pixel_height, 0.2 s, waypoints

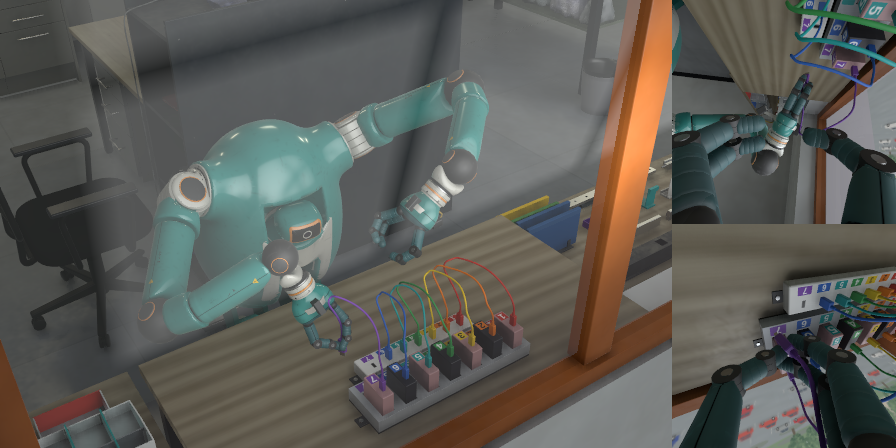R -32 1100 1203, 47 87 -12, 78 -35 53, 0, tips 0 -5 143, 12 11 148, -12 -3 142. L 62 945 1307, -68 66 -33, 50 10 -86, 36, tips 0 27 130, 12 -26 131, -12 -26 130. Base. Camera 1233, -2 55 83, 100 4 0

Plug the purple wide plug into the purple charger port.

R341349113509525500501t500532476i500465479m500481487 L380244284495526484501t500500500i500500500m500500500
